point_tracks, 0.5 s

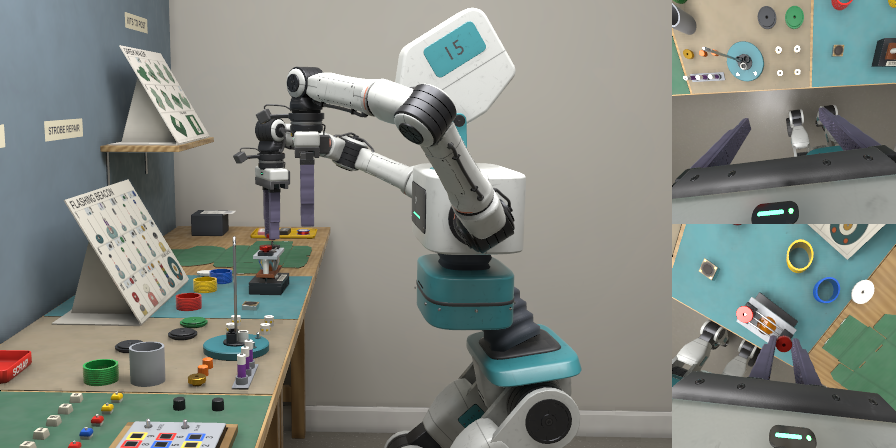R -161 23 2055, 0 99 16, -38 -15 91, 29. L -58 -18 1621, 0 99 16, -5 -16 99, 128. Base. Camera 476, 0 -99 -15
0: (270.4, 184.8, 2.036)
1: (274.0, 233.8, 2.033)
2: (268.1, 230.7, 2.078)
10: (305.7, 153.5, 1.602)
11: (305.6, 208.9, 1.694)
12: (306.5, 219.6, 1.548)
base: (0.000, 0.000, 0.000)

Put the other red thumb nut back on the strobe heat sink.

0: (270.3, 189.3, 2.038)
1: (272.2, 237.3, 2.048)
2: (269.7, 235.9, 2.067)
10: (305.6, 153.5, 1.602)
11: (305.5, 208.9, 1.694)
12: (306.5, 219.6, 1.548)
